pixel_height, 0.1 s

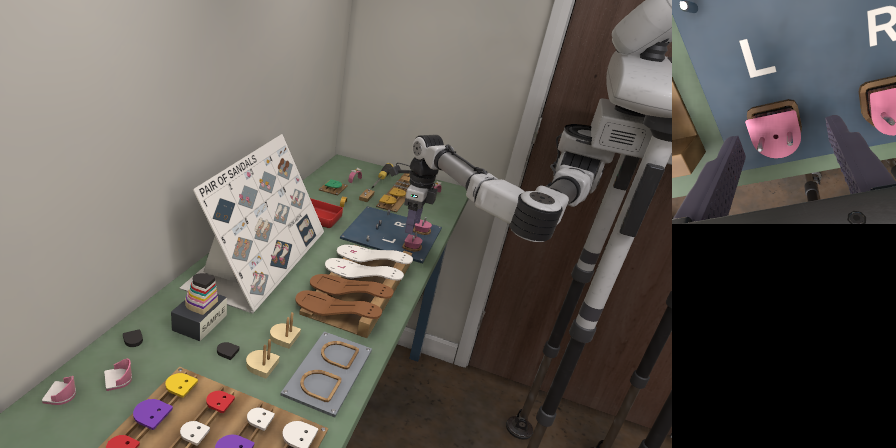R 290 689 1334, 0 100 -2, 39 2 92, 64. Base. Camera 761, 5 47 88, 99 -11 0

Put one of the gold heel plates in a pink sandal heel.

R410212081500500500500 B500500500
